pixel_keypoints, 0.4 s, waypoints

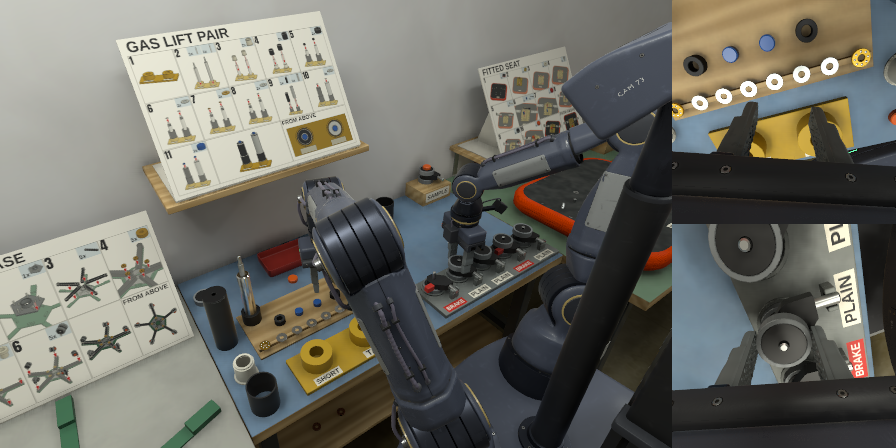R 305 93 1063, 5 83 56, 33 52 -79, 49. L -14 131 935, 4 82 56, 98 -15 14, 48. Base. Camera 1507, -4 -82 -56

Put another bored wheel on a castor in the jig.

R627495500612540505630570496 B500500500
